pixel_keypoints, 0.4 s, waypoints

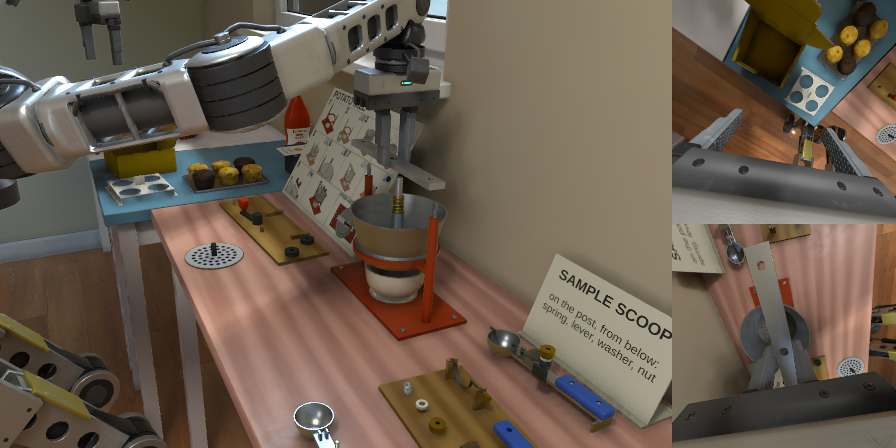R 83 -99 865, -1 92 40, -91 15 -38, 24. L -527 -379 1365, -1 92 39, 74 27 -61, 110. Base. Camera 494, 1 -92 -39

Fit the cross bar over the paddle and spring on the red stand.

R561285506562409500550411511 L261166500 B500500500
